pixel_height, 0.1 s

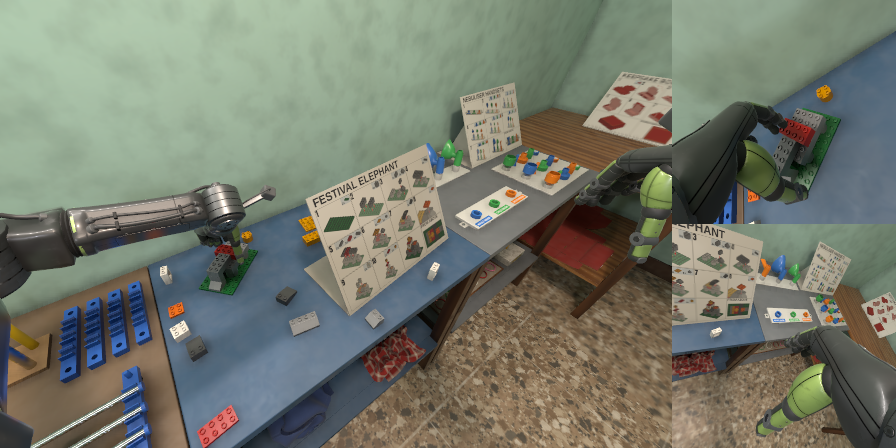R 375 240 287, 0 100 -1, 16 1 99, 96, tips 15 -12 123, 21 106 124, 4 106 125, -13 107 122, -28 104 102. L -260 484 475, 0 100 0, 68 0 -73, 80, tips 15 1 124, 24 -94 126, 7 -94 125, -10 -40 66, -21 -39 60. Base. Camera 596, 0 65 76, 100 0 0

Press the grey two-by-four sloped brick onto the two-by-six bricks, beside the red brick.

R609221356500500500500 L235251110500519500499t500500500i500500500m500500500l500500500 B500500500
